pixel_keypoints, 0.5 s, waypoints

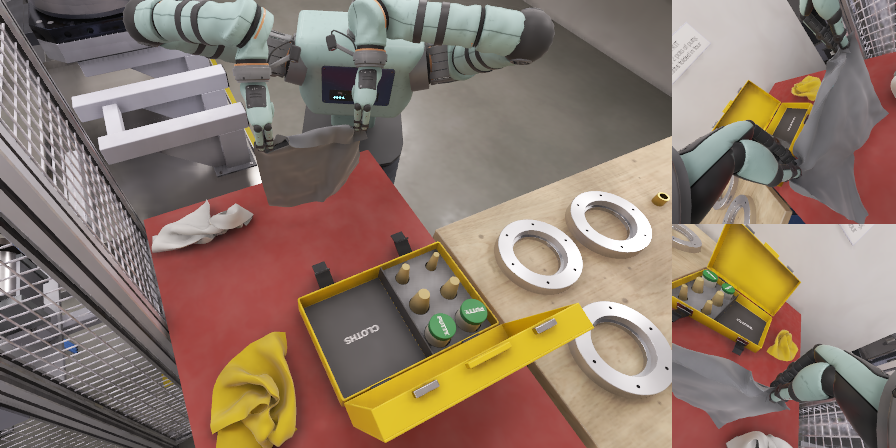R -132 -154 753, -3 54 84, 8 84 -54, 0, tips 11 34 106, 18 43 106, 3 42 107. L 49 -205 818, -3 59 80, 1 -80 59, 0, tips 15 -31 105, 18 -43 105, 4 -38 105. Base. Camera 792, 3 -59 -81

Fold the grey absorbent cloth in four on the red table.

R411291560421355556421366558t506534484i498479489m501487493 L509270579506338570506346571t501470485i498518491m501509495
